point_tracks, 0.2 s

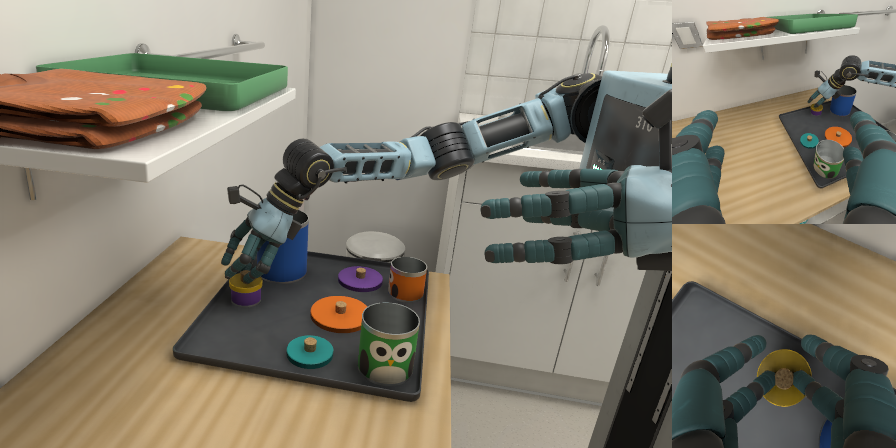R -170 78 901, -56 81 16, -31 -38 87, 30, tips 19 -23 131, 19 23 131, -19 15 130, -19 -15 130. L 166 -11 468, -84 1 55, 53 -25 81, 112, tips 19 66 131, 19 -66 131, -19 -66 131, -19 66 131. Base. Camera 499, 6 -92 -39
0: (274.7, 211.5, 0.882)
1: (239.6, 274.5, 0.879)
2: (235.5, 261.3, 0.922)
3: (0.019, -0.023, 0.131)
4: (0.019, 0.023, 0.131)
5: (-0.019, 0.015, 0.130)
6: (-0.019, -0.015, 0.130)
10: (677.2, 208.2, 0.403)
11: (534.0, 196.1, 0.522)
12: (498.7, 230.6, 0.415)
13: (0.019, 0.066, 0.131)
14: (0.019, -0.066, 0.131)
15: (-0.019, -0.066, 0.131)
16: (-0.019, 0.066, 0.131)
base: (0.000, 0.000, 0.000)

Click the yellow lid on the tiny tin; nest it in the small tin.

0: (274.0, 219.5, 0.887)
1: (239.5, 282.2, 0.885)
2: (235.3, 268.9, 0.928)
4: (0.019, 0.023, 0.132)
5: (-0.019, 0.002, 0.125)
6: (-0.019, -0.002, 0.125)
10: (675.7, 208.5, 0.403)
11: (532.8, 196.4, 0.522)
12: (497.1, 231.2, 0.415)
